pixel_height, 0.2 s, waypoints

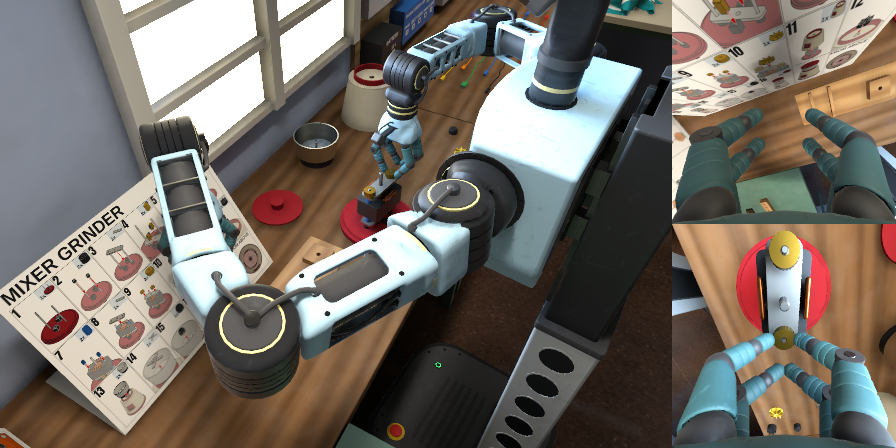R 127 681 865, -1 100 0, -78 -1 62, 18, tips 18 -17 130, 19 17 131, -19 7 127, -19 -7 127. L -217 614 545, 1 100 0, 76 0 65, 43, tips 19 30 131, 19 -30 131, -19 -29 131, -19 30 131. Base. Camera 815, 0 70 71, 100 0 0

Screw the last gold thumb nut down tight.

R399168135500578500485t500508497i500486495m500497499r500502500 L203255200500500500501t500500500i500500500m500501500r500500500 B500500500
